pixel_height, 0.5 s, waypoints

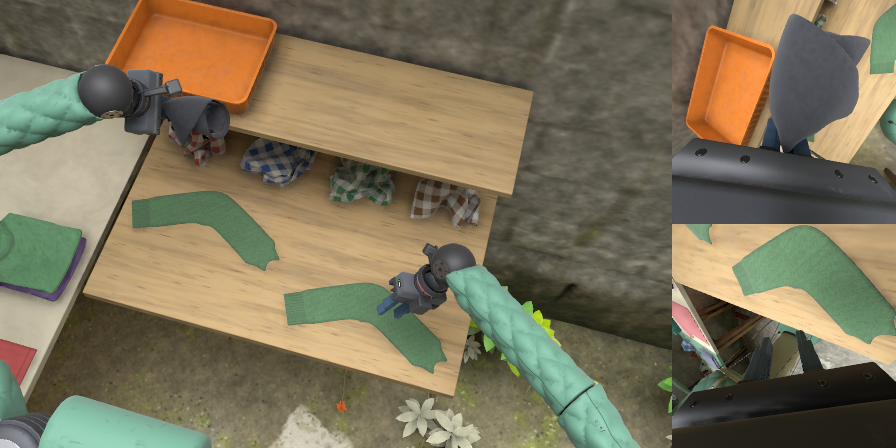R 125 1552 605, -54 83 -12, 84 54 3, 34. L -307 1212 878, 33 84 43, -5 47 -88, 9. Base. Camera 1705, 0 89 46, 100 -1 0

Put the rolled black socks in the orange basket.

R395316136520460495505 L159083505498504503496 B500500500
